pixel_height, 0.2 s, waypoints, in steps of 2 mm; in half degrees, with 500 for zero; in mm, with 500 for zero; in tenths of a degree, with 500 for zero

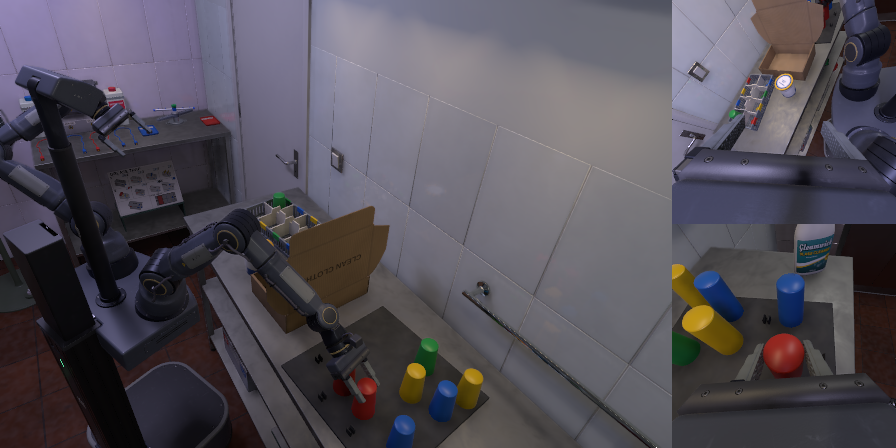R 137 977 662, 57 67 -47, -64 0 -77, 53. L -640 612 1320, 74 66 -15, -51 40 -76, 110. Base. Camera 1982, 3 57 82, 100 -6 0

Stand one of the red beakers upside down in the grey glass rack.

R368380520500500500497 L134141685 B500500500
